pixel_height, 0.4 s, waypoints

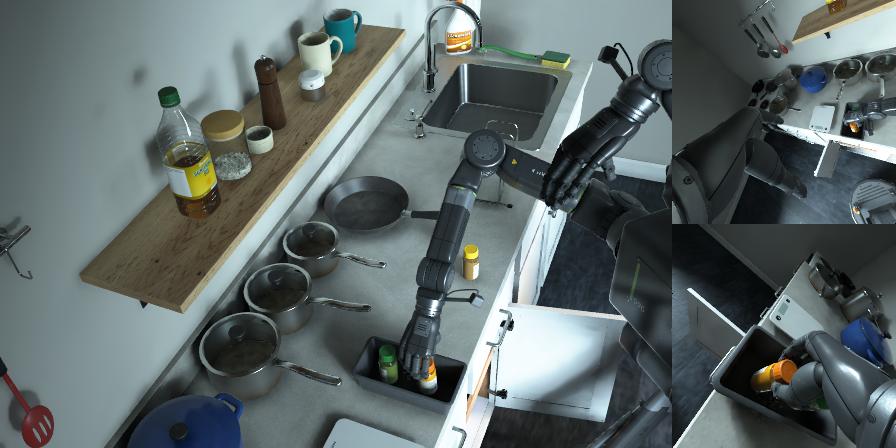R 74 1349 1034, -1 100 0, -43 0 -90, 29, tips 15 25 124, 20 68 125, 5 69 125, -12 64 122, -27 65 109. L 318 753 920, 0 100 0, 94 0 33, 96, tips 15 12 123, 21 -106 124, 4 -106 125, -13 -107 122, -28 -104 102. Camera 1439, -7 65 75, 99 10 0

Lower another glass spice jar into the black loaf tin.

R426366090500499499504t500498500i500503500m500502500r500503500l500503500 L578183686500500500500
